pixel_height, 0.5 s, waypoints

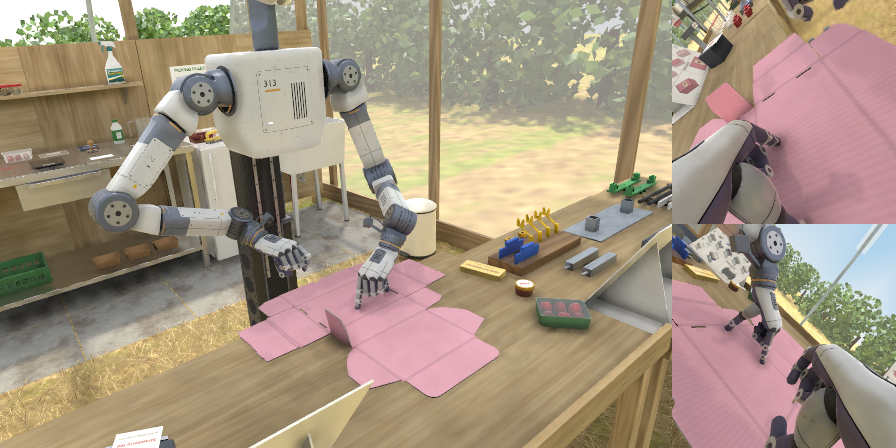R -141 592 1153, 37 91 -20, 80 -42 -43, 24, tips 16 20 106, 16 74 108, 6 43 74, -10 40 66, -22 39 60. L 56 657 1126, 0 100 0, 72 0 70, 72, tips 15 13 122, 15 -105 124, 7 -43 74, -10 -40 66, -21 -39 59. Base. Camera 669, -2 36 93, 100 7 0

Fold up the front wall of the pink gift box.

R298290000497511495499t500500500m500500500l501500500 L371299004500500501485t496494501i501501500m500500500r500500500l500499499 B500500500
